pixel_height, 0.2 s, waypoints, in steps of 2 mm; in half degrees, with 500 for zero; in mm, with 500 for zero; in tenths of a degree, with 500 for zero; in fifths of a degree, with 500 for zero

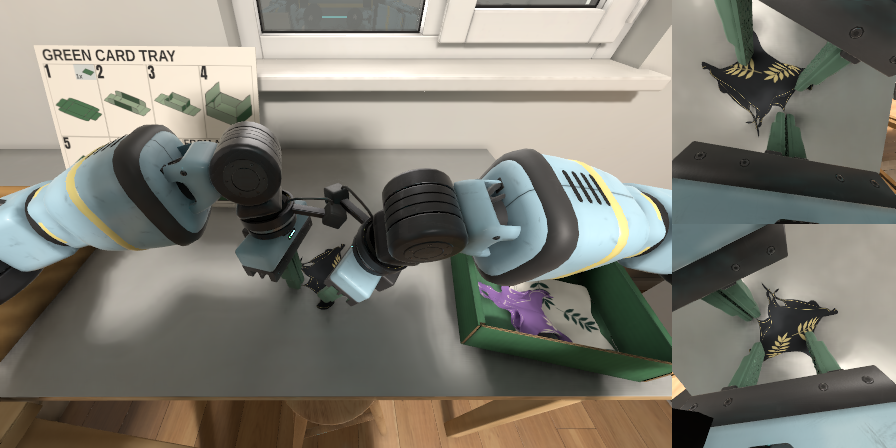R 2 356 224, -38 89 24, 52 0 85, 58. L -66 356 224, 13 99 -7, -34 -3 -94, 1. Base. Head 0 46. Camera 1153, 0 72 70, 100 0 0

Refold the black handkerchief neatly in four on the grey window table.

R336282392497500500499 L291273400500502500499 B500500500
